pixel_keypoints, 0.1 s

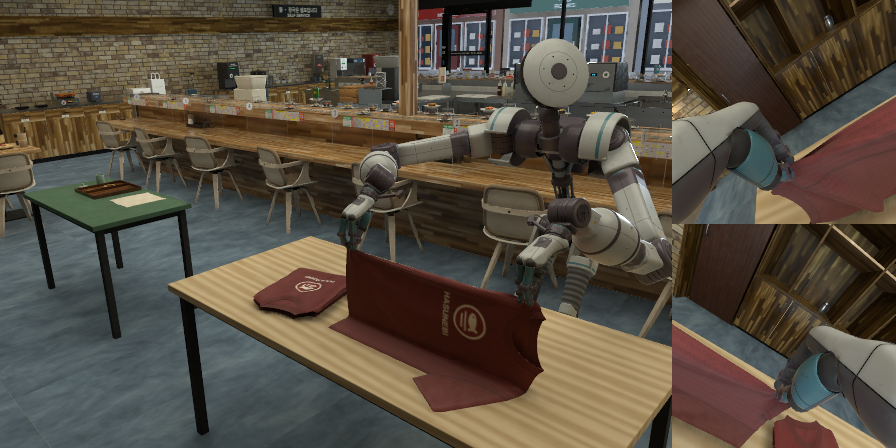R 54 69 1868, -13 98 14, -70 1 -71, 0, tips 20 49 153, 29 61 155, 5 60 153. L 486 187 1445, -13 98 14, 70 -1 71, 0, tips 22 -44 154, 31 -64 155, 7 -63 154. Base. Camera 909, -4 -95 -30

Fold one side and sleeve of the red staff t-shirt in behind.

R523481509520535508516534508t506536483i499475487m501491495 L699545512691613510688613510t504459481i497528487m500512493 B500500500
